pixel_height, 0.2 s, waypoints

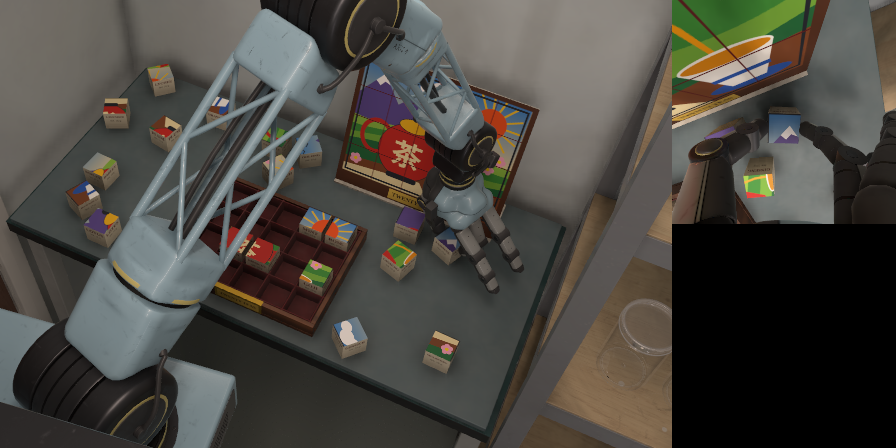R 277 1180 883, 13 99 6, 66 -4 -75, 40, tips 0 -33 176, 30 124 157, 0 30 179, -30 124 157. Base. Camera 1242, 5 79 61, 100 -6 0

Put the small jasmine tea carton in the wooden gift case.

R452231075500500500485t500501499i500493506m500495498r500496504 B500500500
